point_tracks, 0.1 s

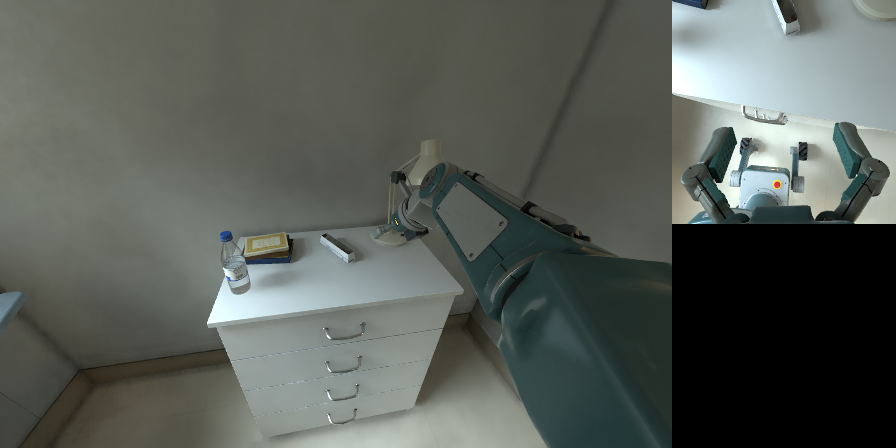R 128 21 530, -24 37 90, 93 -18 32, 70. Base. Head -15 30. Camera 558, 0 -87 -50
0: (418.1, 210.5, 0.422)
1: (372.4, 235.6, 0.515)
2: (404.8, 228.3, 0.544)
base: (0.000, 0.000, 0.000)
head: (-0.262, 0.523)

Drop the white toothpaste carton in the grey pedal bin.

0: (403.5, 214.8, 0.456)
1: (362.4, 237.9, 0.547)
2: (392.8, 230.2, 0.579)
head: (-0.263, 0.523)
